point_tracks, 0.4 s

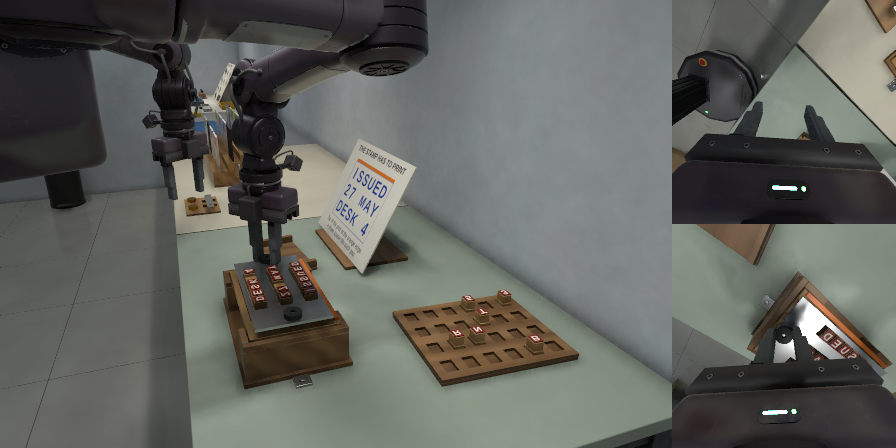R -119 54 846, 2 93 35, 89 15 -44, 25. L -329 -75 1081, 2 93 35, 60 -29 75, 60. Base. Camera 1203, -1 -93 -36
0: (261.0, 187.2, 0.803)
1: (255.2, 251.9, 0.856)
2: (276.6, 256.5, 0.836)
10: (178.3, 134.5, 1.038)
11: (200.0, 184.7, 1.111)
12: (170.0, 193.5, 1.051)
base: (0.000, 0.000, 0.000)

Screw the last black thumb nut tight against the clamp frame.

0: (260.8, 187.6, 0.803)
1: (251.5, 251.6, 0.858)
2: (280.1, 257.8, 0.832)
10: (178.4, 134.5, 1.038)
11: (200.0, 184.8, 1.111)
12: (170.0, 193.6, 1.051)
